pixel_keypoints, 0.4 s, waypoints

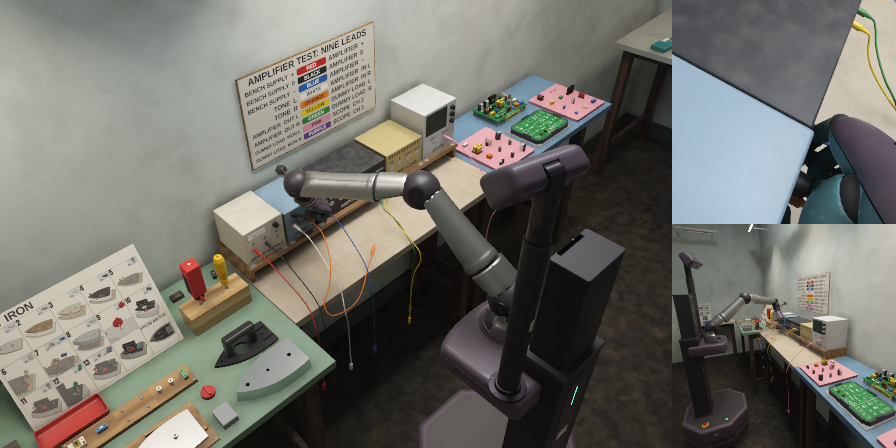R -84 -9 1868, -25 71 66, 73 -30 61, 10, tips 16 28 107, 18 64 108, 7 43 70, -10 41 61, -22 40 55. Base. Camera 2113, -6 -76 -65

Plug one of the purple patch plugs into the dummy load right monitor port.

R486453485474498488480494485t501502499i500499500m500500504r500500504l500500502 B500500500
